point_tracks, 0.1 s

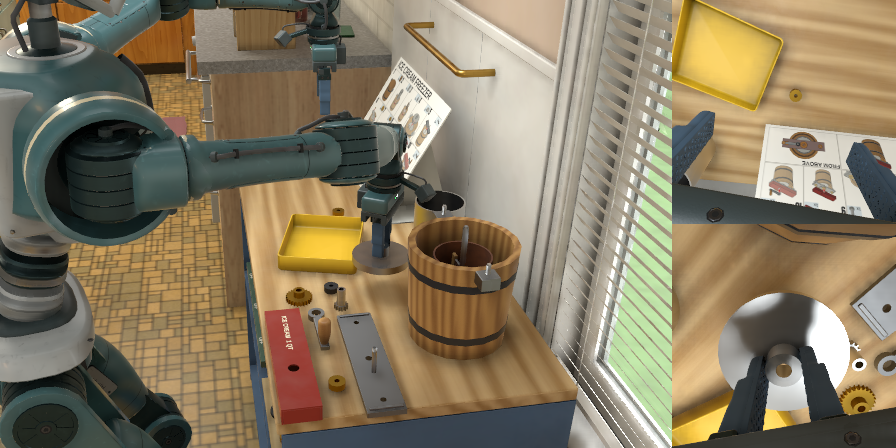R 84 41 1399, -1 88 47, -36 43 -83, 27. L -26 -259 1567, -1 89 46, -7 -46 88, 110. Base. Camera 786, 1 -89 -46
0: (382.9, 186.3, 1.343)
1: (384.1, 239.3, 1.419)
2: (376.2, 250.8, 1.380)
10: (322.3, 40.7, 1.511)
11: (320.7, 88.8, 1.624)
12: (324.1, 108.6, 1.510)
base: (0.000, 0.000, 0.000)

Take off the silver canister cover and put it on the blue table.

0: (380.9, 210.3, 1.367)
1: (380.0, 264.5, 1.432)
2: (376.9, 269.7, 1.415)
10: (322.3, 40.6, 1.511)
11: (320.8, 88.8, 1.624)
12: (324.2, 108.6, 1.510)
